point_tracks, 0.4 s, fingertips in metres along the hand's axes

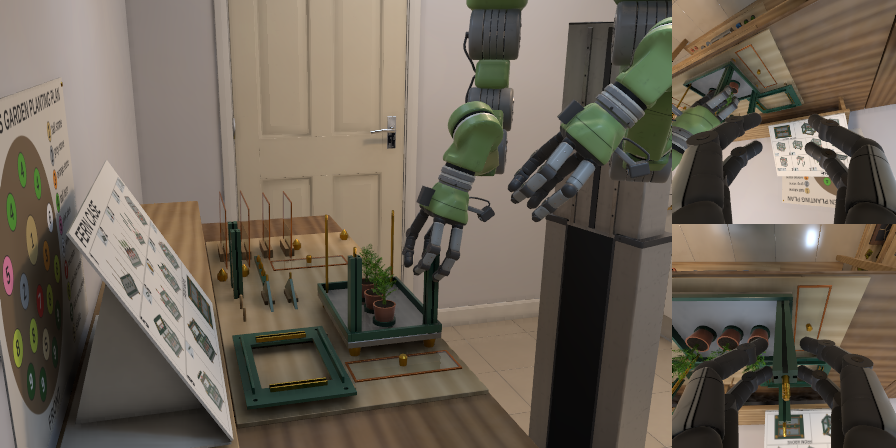R 153 74 1158, -33 93 15, 26 25 -93, 35, tips 19 -25 146, 18 26 146, -18 21 146, -18 -21 145. L 266 -37 913, -63 71 32, -19 27 -95, 52, tips 18 34 147, 18 -33 146, -18 -33 146, -18 34 146. Base. Camera 550, -1 -96 -27
0: (446.5, 201.4, 1.140)
1: (416.2, 260.7, 1.184)
2: (428.2, 270.3, 1.133)
3 thumb: (0.019, -0.025, 0.146)
4 index: (0.018, 0.026, 0.146)
5 middle: (-0.018, 0.021, 0.146)
6 ring: (-0.018, -0.021, 0.145)
10: (593.0, 131.0, 0.874)
11: (529.7, 202.5, 0.879)
12: (525.3, 190.7, 0.947)
13 thumb: (0.018, 0.034, 0.147)
14 index: (0.018, -0.033, 0.146)
15 middle: (-0.018, -0.033, 0.146)
16 ring: (-0.018, 0.034, 0.146)
base: (0.000, 0.000, 0.000)

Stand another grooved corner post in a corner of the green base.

0: (446.8, 199.5, 1.139)
1: (416.6, 259.1, 1.183)
2: (428.4, 268.4, 1.132)
4 index: (0.018, 0.025, 0.146)
5 middle: (-0.018, 0.025, 0.146)
6 ring: (-0.018, -0.025, 0.146)
10: (593.1, 131.0, 0.874)
11: (529.9, 202.4, 0.879)
12: (525.4, 190.6, 0.947)
13 thumb: (0.018, 0.034, 0.146)
14 index: (0.018, -0.034, 0.146)
15 middle: (-0.018, -0.034, 0.146)
